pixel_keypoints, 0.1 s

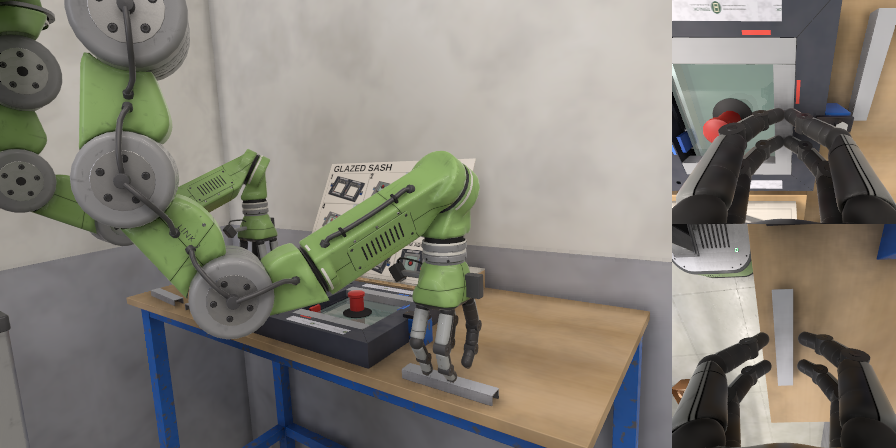R 159 197 667, 6 99 16, 65 -16 74, 32, tips 19 -24 147, 18 24 146, -18 24 147, -18 -24 147. L -176 124 1101, 6 99 16, -75 -6 66, 0, tips 19 7 146, 18 -7 147, -18 -7 147, -18 7 147. Base. Camera 351, -7 -99 -16

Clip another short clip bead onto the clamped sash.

R607600505602730511615711501t500505500i500495500m500495500r500506500 L421503500422577500428579500t500497499i500507497m500507497r500493497 B500500500
